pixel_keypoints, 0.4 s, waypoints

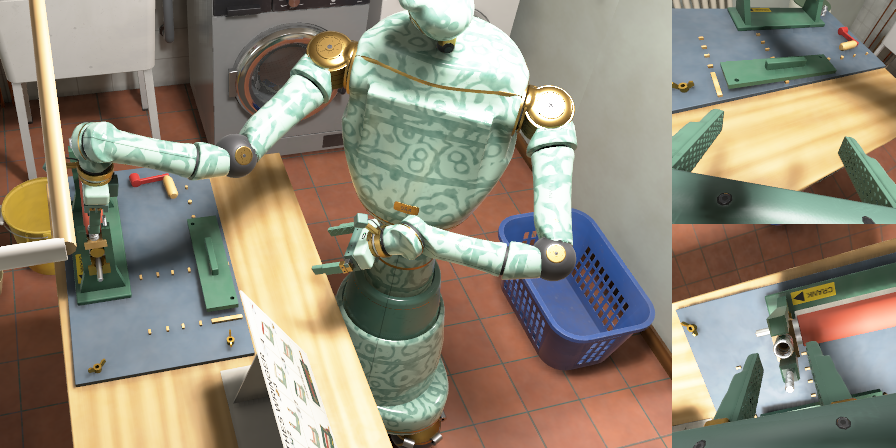R -506 -10 1746, -22 71 67, -26 -71 66, 42. L -21 57 1843, -85 14 50, 28 -68 68, 110. Base. Camera 1532, 9 -69 -71

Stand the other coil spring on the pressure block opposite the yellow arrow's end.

R261371483253455479262424485 L537527500 B500500500
